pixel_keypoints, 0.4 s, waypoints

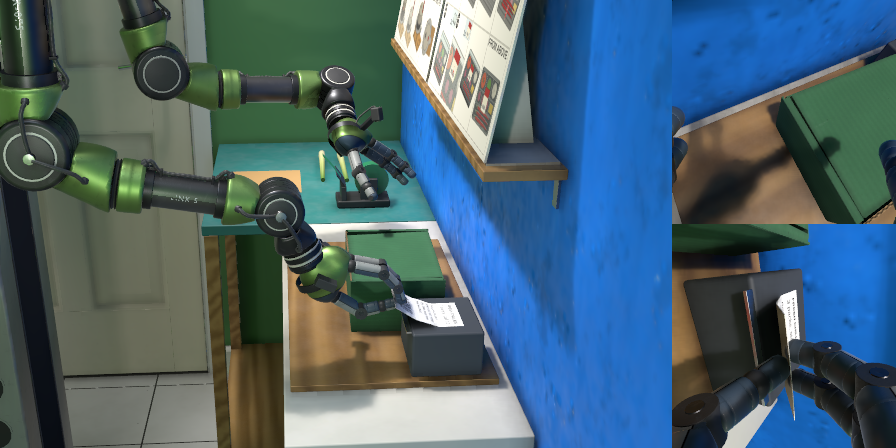R 88 117 1312, 91 37 21, 42 -85 -32, 0, tips 0 -4 145, 12 9 146, -12 9 147. L 101 -76 1612, 62 77 -12, -50 27 -82, 126, tips 0 75 145, 12 -74 147, -12 -74 146. Base. Camera 724, 0 -92 -38

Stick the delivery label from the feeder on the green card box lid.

R493500482561552483568535483t500508497i500494498m500494498 L512368500535452502567426499t500500500i500500500m500500500 B500500500
